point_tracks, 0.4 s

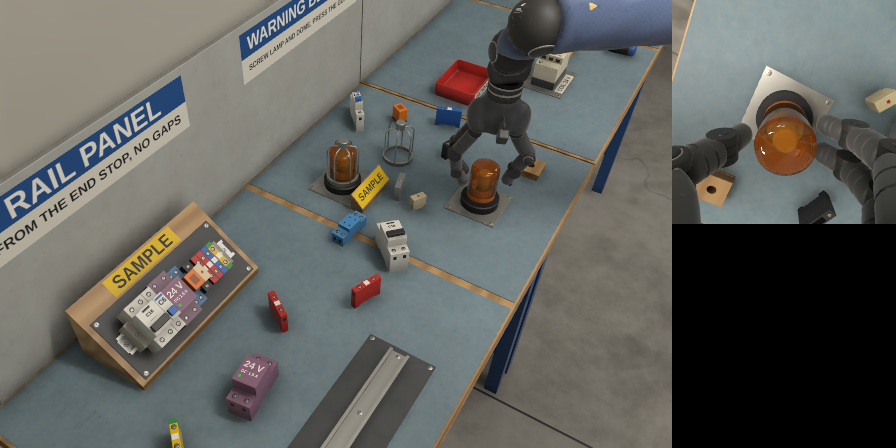R 288 -98 1276, -1 72 70, -99 -13 11, 61, tips 0 -43 176, 15 41 178, -15 41 178. Base. Camera 903, 0 -71 -70
0: (496.3, 120.8, 1.192)
1: (506.4, 174.7, 1.271)
2: (463.6, 169.7, 1.280)
3: (0.000, -0.043, 0.176)
4: (0.015, 0.041, 0.178)
5: (-0.015, 0.041, 0.178)
base: (0.000, 0.000, 0.000)

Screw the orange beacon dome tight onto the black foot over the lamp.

0: (495.6, 120.4, 1.193)
1: (499.6, 164.3, 1.294)
2: (468.8, 179.6, 1.260)
4: (0.015, 0.042, 0.178)
